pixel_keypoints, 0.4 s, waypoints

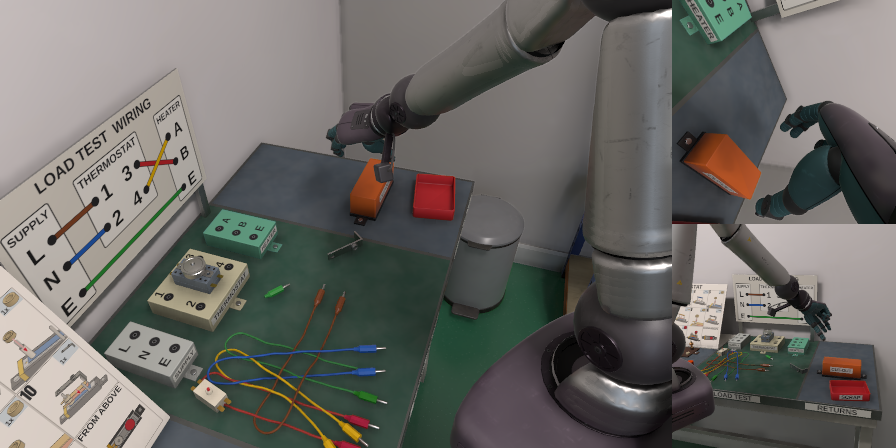R 54 -134 936, 24 24 94, -93 -22 29, 83, tips 15 -2 125, 23 95 125, 6 96 125, -10 40 66, -22 39 60. Camera 696, -4 -74 -67

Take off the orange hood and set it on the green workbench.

R523358561554401558516391549t501523500i500489500m500488499r500500498l500500499
